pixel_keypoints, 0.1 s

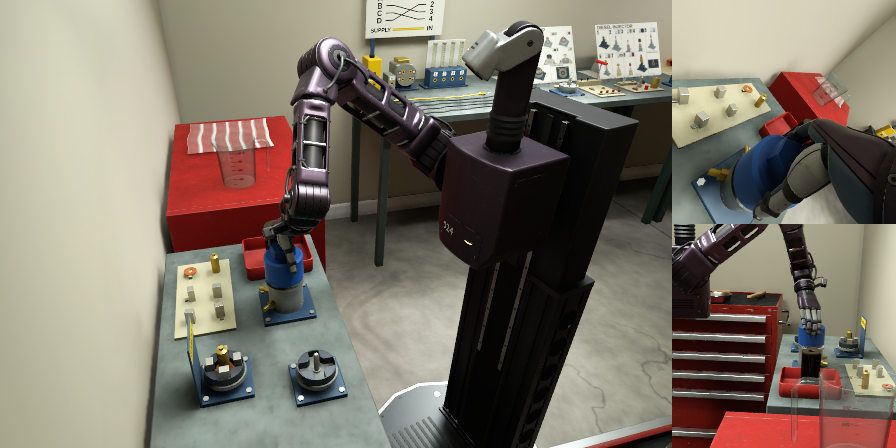R -109 69 971, 0 85 53, -52 -45 73, 75, tips 13 -5 105, 18 83 105, 3 82 105, -11 77 102, -24 78 91. Base. Camera 703, 0 -85 -53

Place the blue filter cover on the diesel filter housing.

R443474501456564506438535495t499505500i500497501m500498500r500500500l500500500
